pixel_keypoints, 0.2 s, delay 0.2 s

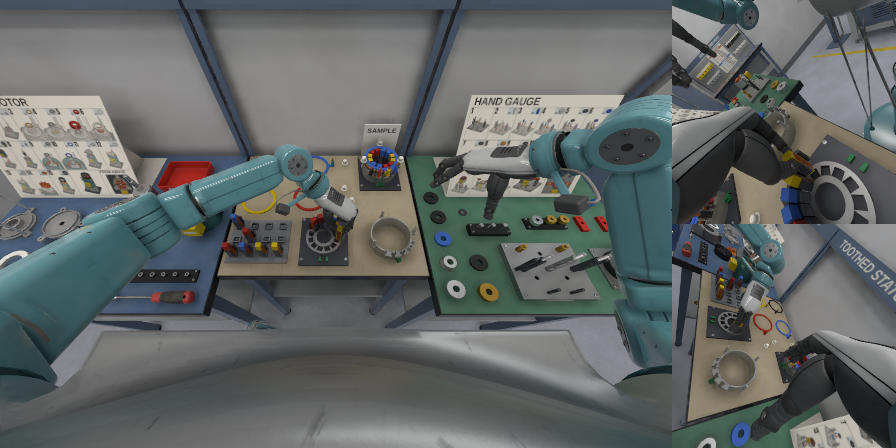R 253 -54 452, 0 51 86, -71 -61 36, 96, tips 15 -12 123, 21 106 124, 4 106 125. L 12 11 599, 1 52 85, -97 -21 15, 2, tips 15 -33 124, 16 -57 126, 7 -44 63. Base. Camera 613, 0 -51 -86

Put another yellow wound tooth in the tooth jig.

R660388500t500500500i500500500m500500500 L498465525498505517503507519t501490497i502511496m500500500 B500500500
